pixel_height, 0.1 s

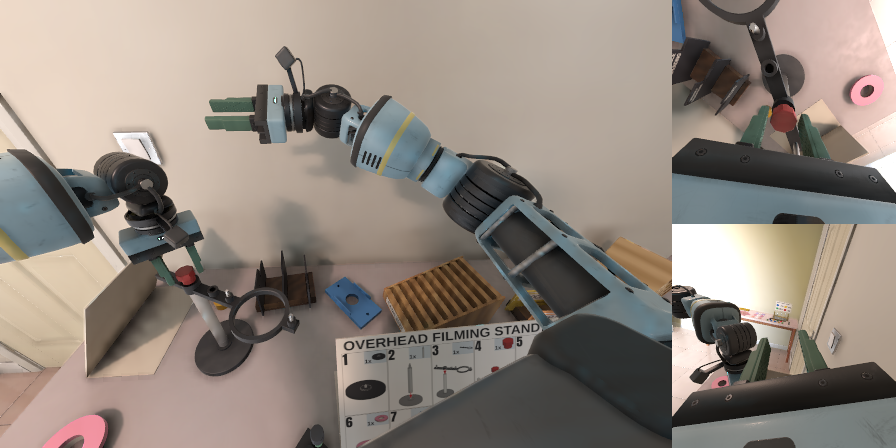R -214 70 440, -99 -1 -15, -14 -40 91, 40. L -314 348 322, 0 100 0, -77 0 -64, 42. Base. Head -21 35. Camera 653, 0 58 82, 100 0 0

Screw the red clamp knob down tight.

R215113583500500500500 L184271305500447500500
